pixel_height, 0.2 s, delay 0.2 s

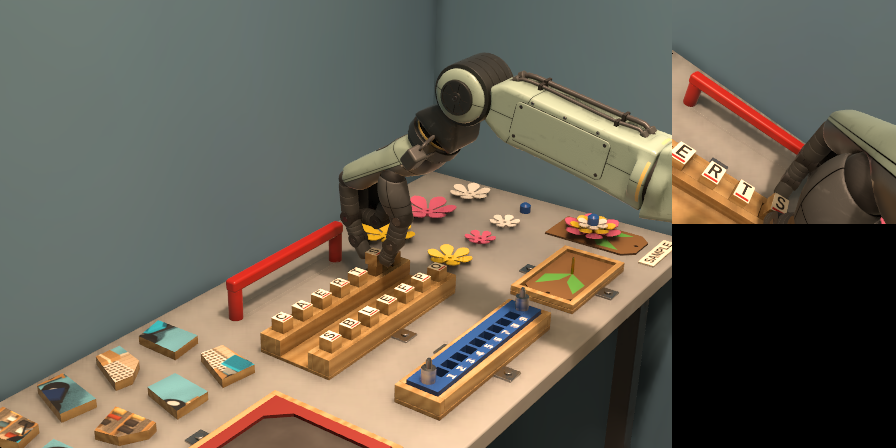R 48 611 1266, 0 100 0, -76 0 65, 5, tips 20 38 148, 21 72 150, 8 53 88, -13 49 78. Camera 670, 0 41 91, 100 0 0

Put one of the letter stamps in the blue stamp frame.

R405233093500500500495t501510498i501492498m500500493r500500496
